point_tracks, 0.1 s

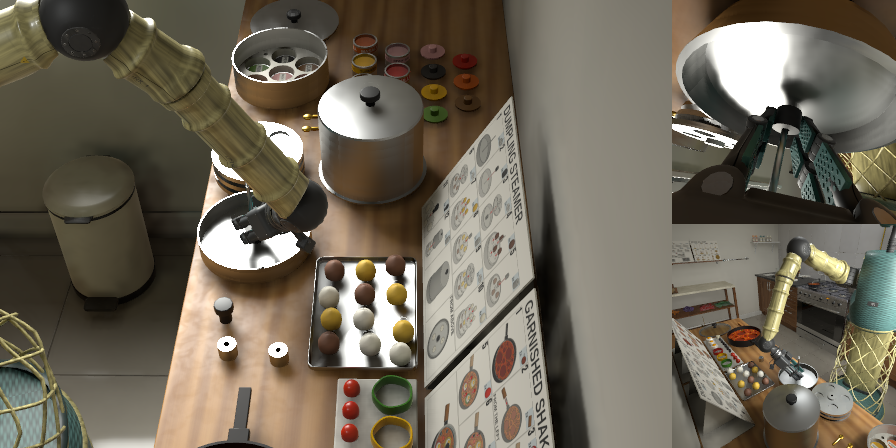R -151 1 1876, -41 13 90, -78 46 -42, 31. Camera 1348, -5 -72 -70
0: (275.7, 214.4, 1.767)
1: (263.3, 217.3, 1.886)
2: (240.6, 230.2, 1.865)

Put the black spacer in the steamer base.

0: (275.6, 217.6, 1.773)
1: (261.3, 221.7, 1.890)
2: (243.0, 232.2, 1.872)
